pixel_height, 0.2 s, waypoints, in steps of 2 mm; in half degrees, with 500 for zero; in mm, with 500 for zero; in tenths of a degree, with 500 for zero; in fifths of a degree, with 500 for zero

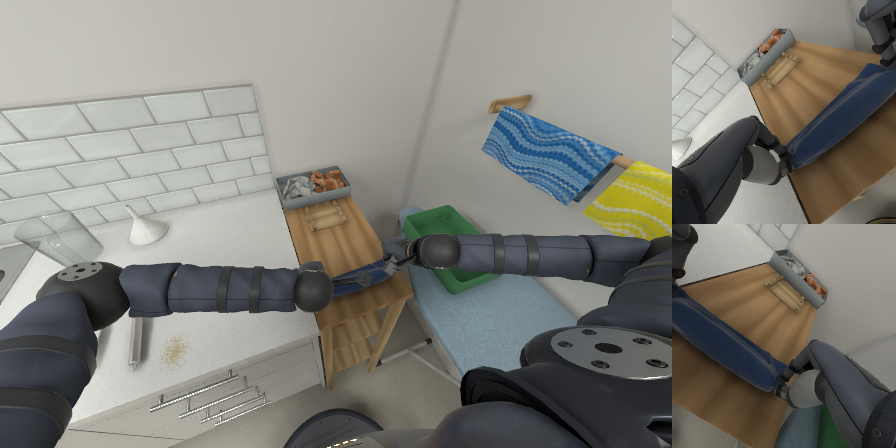R 152 568 378, 0 100 0, -40 0 91, 0, tips 15 37 125, 17 51 126, 6 45 63, -10 43 56, -22 42 51. L -46 567 307, 0 100 0, 20 0 -98, 0, tips 15 -37 125, 17 -51 126, 7 -45 63, -10 -42 56, -22 -42 51. Base. Head -20 46. Camera 1511, 0 72 70, 100 0 0

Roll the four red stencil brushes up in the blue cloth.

R389269469t503527489i505475488m500500500r500500500l500500500 L318292469t503474489i505525488m500500501r500500500l500500500 B500500500
